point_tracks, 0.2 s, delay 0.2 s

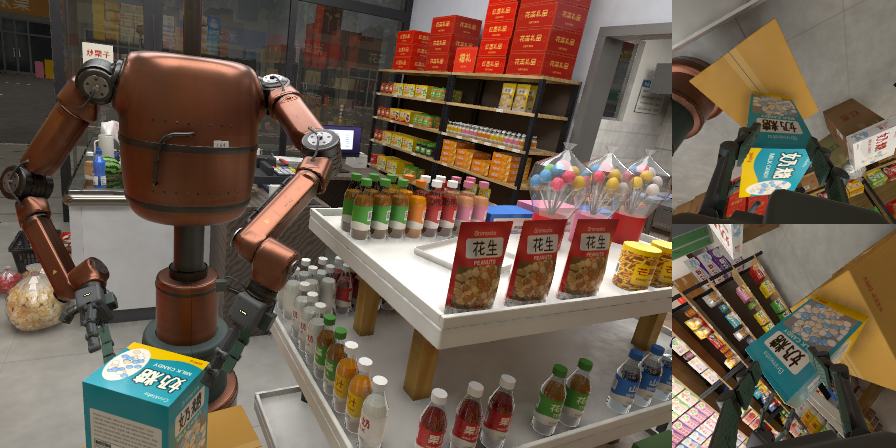R -555 308 1066, 45 64 -62, 2 69 72, 80. L -246 310 951, -47 88 9, -20 -1 -98, 80. Camera 1585, 12 -95 -30
0: (95.4, 313.9, 1.141)
1: (92.5, 342.1, 1.030)
2: (109.4, 362.4, 1.102)
10: (244.9, 320.5, 0.941)
11: (207.8, 376.7, 0.902)
12: (229.4, 362.3, 1.000)

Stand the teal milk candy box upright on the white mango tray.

0: (92.9, 327.0, 1.118)
1: (89.7, 357.5, 1.007)
2: (107.1, 377.0, 1.079)
10: (233.6, 346.8, 0.956)
11: (196.9, 403.4, 0.917)
12: (219.1, 386.7, 1.015)
